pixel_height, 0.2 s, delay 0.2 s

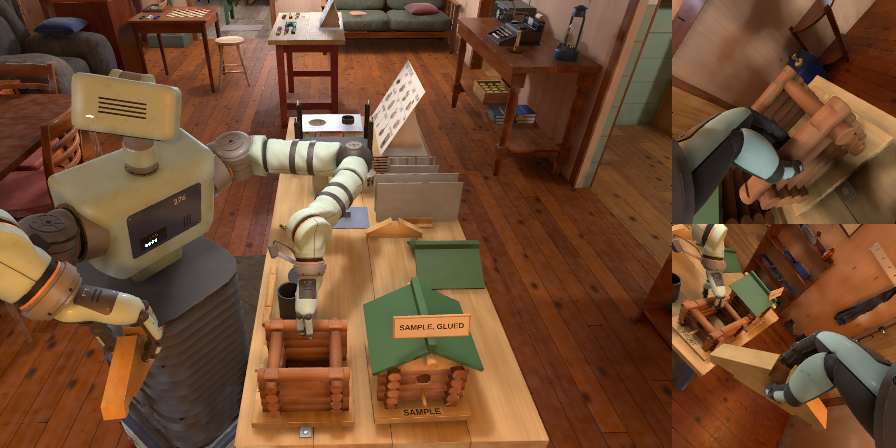R -253 456 375, 0 100 0, 99 0 11, 20, tips 13 22 105, 18 54 105, 3 54 105. L -63 718 650, 1 100 9, -2 -9 100, 20, tips 13 -22 104, 18 -54 105, 3 -55 105. Base. Camera 836, 0 58 82, 100 0 0

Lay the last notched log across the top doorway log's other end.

R133348380500500500485t501512497i499493498m500495499 L305325118500500500498t500500500i500500500m500500500 B500500500
